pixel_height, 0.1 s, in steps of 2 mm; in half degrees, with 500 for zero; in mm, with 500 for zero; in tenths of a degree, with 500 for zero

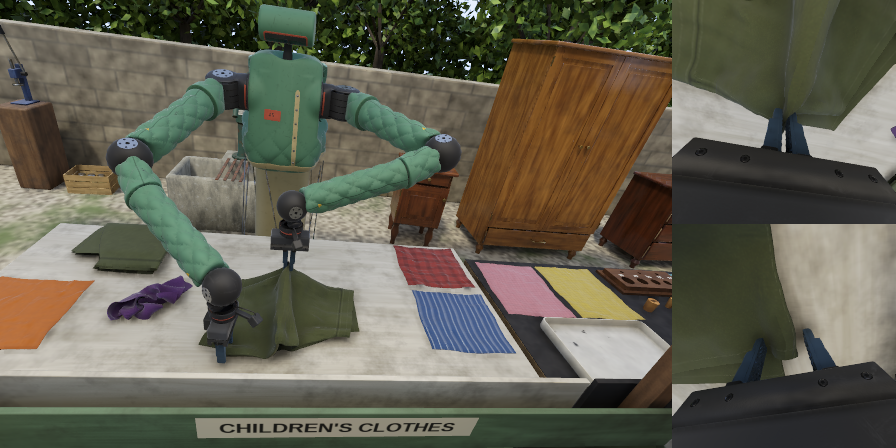R -197 748 618, 0 100 0, -1 0 -100, 52. L -68 641 856, 0 100 0, -100 0 -9, 7. Base. Camera 1565, 6 48 87, 99 -12 0

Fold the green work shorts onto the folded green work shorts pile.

R224346408499500500486 L287265462500500500501
